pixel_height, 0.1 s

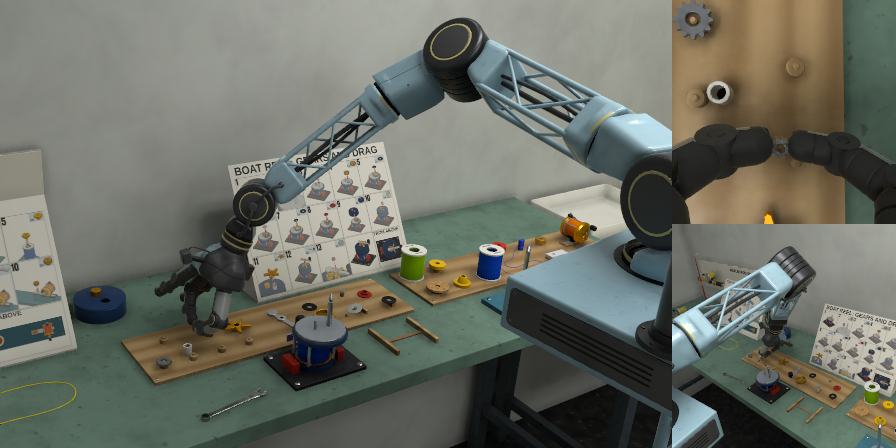R -218 896 1524, -40 90 -16, -51 -7 86, 9, tips 0 -20 158, 30 116 165, 0 13 160, -30 116 165. Base. Camera 926, 3 40 92, 100 -7 0

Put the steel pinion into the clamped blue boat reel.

R210321045500511500491t500501499i500501499m500497498r500501499 B500500500
